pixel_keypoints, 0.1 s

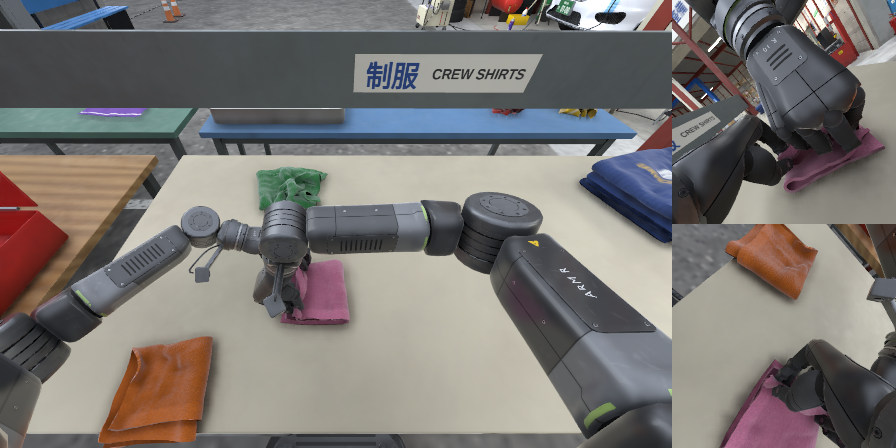R -88 170 542, 42 60 68, -91 28 31, 3, tips 16 34 125, 22 52 126, 6 52 126, -13 49 122, -28 49 109. L -83 96 606, 50 58 65, -87 33 37, 1, tips 14 -40 123, 21 -56 126, 7 -57 128, -12 -47 122, -28 -49 110. Base. Head 0 45. Camera 1355, 0 -66 -75

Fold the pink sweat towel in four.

R421581500461619502453622498t501521491i499494497m498502498r500512501l498510501 L429518501461561499466559503t503485492i499507495m498503495r499492500l498489501 B500500500
